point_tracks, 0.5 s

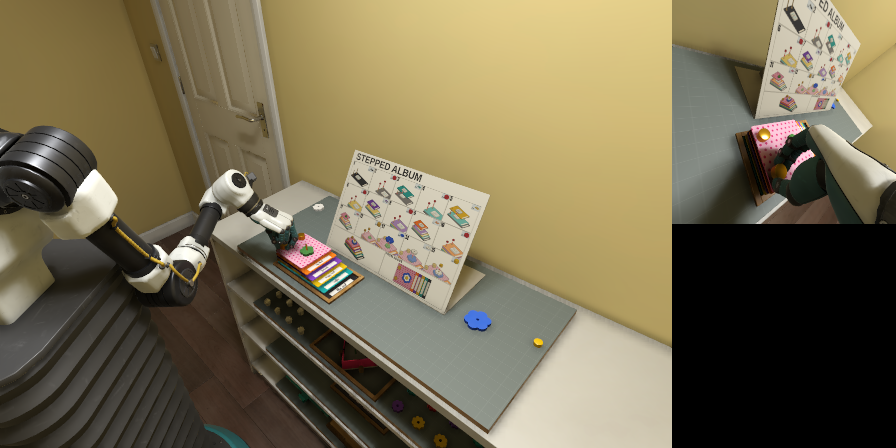R -147 57 1149, 9 82 56, 99 0 -15, 12, tips 13 31 125, 24 58 125, 7 58 125, -10 43 56, -22 42 51. Base. Camera 1558, -8 -83 -56
0: (275.8, 207.3, 1.081)
1: (277.4, 243.1, 1.151)
2: (288.5, 243.2, 1.146)
3: (0.013, 0.031, 0.125)
4: (0.024, 0.058, 0.125)
5: (0.007, 0.058, 0.125)
6: (-0.010, 0.043, 0.056)
7: (-0.022, 0.042, 0.051)
base: (0.000, 0.000, 0.000)

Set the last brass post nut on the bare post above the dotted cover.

0: (275.6, 207.5, 1.084)
1: (280.1, 242.4, 1.156)
2: (285.3, 244.6, 1.145)
3: (0.017, 0.050, 0.119)
4: (0.022, 0.049, 0.122)
5: (0.006, 0.047, 0.120)
6: (-0.011, 0.043, 0.055)
7: (-0.022, 0.042, 0.050)
